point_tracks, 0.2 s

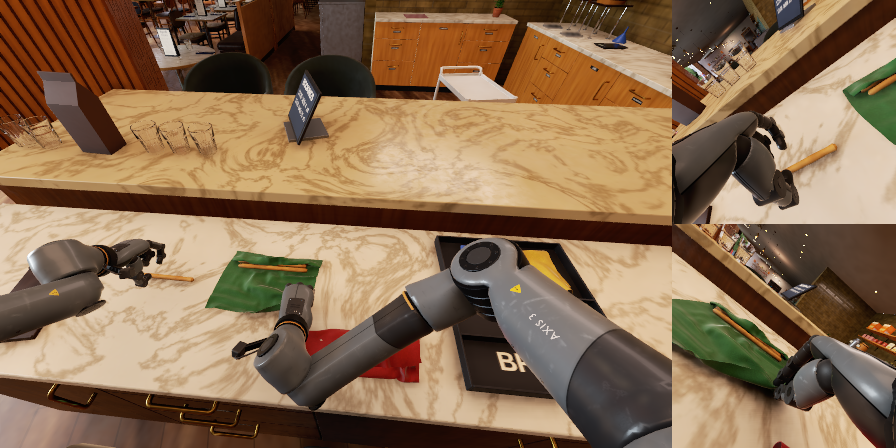R -93 197 662, 3 37 93, 8 -93 37, 0, tips 16 39 124, 24 51 125, 6 51 125, -13 48 121. L -469 119 691, 0 66 75, 1 75 -66, 17, tips 17 -23 108, 26 -69 109, 6 -43 75, -13 -40 67. Base. Head 6 46. Camera 645, 0 -70 -72
0: (287.9, 297.5, 0.551)
1: (296.6, 307.2, 0.658)
2: (297.6, 298.8, 0.666)
3: (0.016, 0.039, 0.124)
4: (0.024, 0.051, 0.125)
5: (0.006, 0.051, 0.125)
6: (-0.013, 0.048, 0.121)
10: (125.3, 240.8, 0.600)
11: (149.6, 275.5, 0.678)
12: (155.8, 263.2, 0.703)
13: (0.017, -0.023, 0.108)
14: (0.026, -0.069, 0.109)
15: (0.006, -0.043, 0.075)
16: (-0.013, -0.040, 0.067)
base: (0.000, 0.000, 0.000)
head: (0.098, 0.799)

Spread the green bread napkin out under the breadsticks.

0: (288.1, 297.5, 0.550)
1: (296.7, 307.3, 0.658)
2: (297.8, 298.8, 0.665)
3: (0.020, 0.066, 0.112)
4: (0.023, 0.035, 0.118)
5: (0.006, 0.043, 0.121)
6: (-0.013, 0.049, 0.121)
10: (122.8, 239.4, 0.606)
11: (146.7, 274.1, 0.684)
12: (152.6, 262.4, 0.707)
14: (0.026, -0.067, 0.109)
